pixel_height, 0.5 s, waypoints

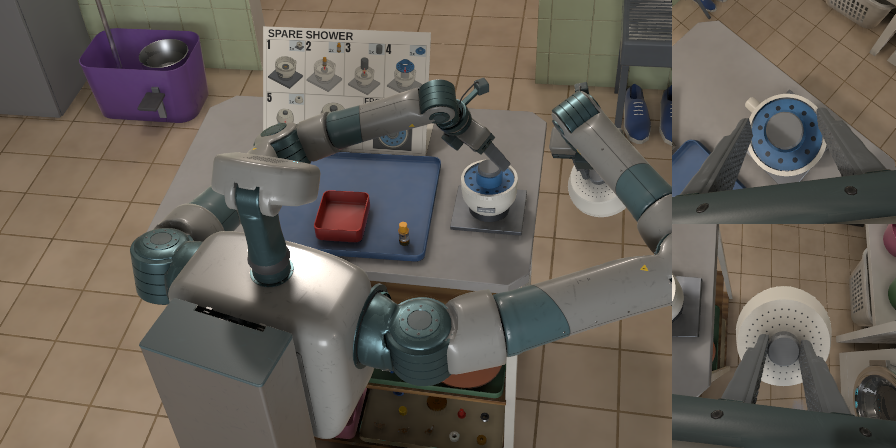R 385 1296 1420, 29 88 38, 92 -15 -35, 37. L 188 1362 1577, 43 85 32, 59 0 -81, 78. Base. Camera 1537, -8 70 71, 99 11 0

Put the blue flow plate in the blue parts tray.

R597171241500500500490 L488171122 B500500500
